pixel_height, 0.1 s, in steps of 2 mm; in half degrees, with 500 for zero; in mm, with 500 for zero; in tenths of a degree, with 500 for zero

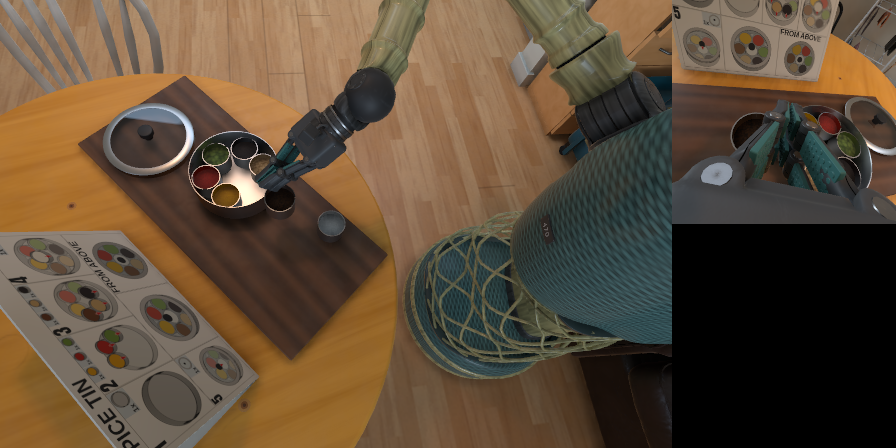R -55 628 346, -71 57 -42, -51 0 86, 2. Base. Camera 1551, 10 92 38, 99 -10 0

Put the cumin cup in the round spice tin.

R257161461500494500498 B500500500
